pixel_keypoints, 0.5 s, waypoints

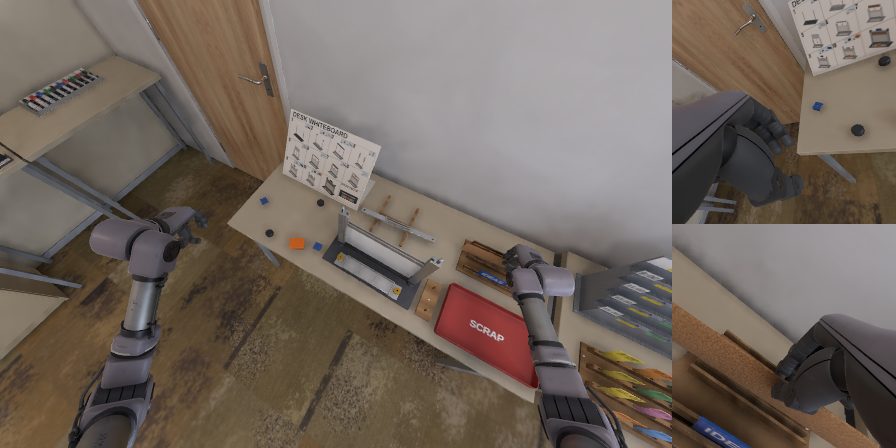R 617 134 814, 4 38 92, 45 -83 32, 0, tips 15 40 124, 21 53 126, 5 53 124, -12 41 56, -27 39 52. L -401 24 659, 0 45 89, 0 89 -45, 33, tips 15 -22 124, 23 -71 126, 5 -71 126, -11 -40 66, -27 -38 59. Base. Head 0 63. Camera 885, 0 -45 -89

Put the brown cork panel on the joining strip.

R690535468665553472666546472t504526487i499483493m500489493r500500500l500501499 L338481500361525497366497503t500501500i500501500m500500500r500500500l500500500 B500500500
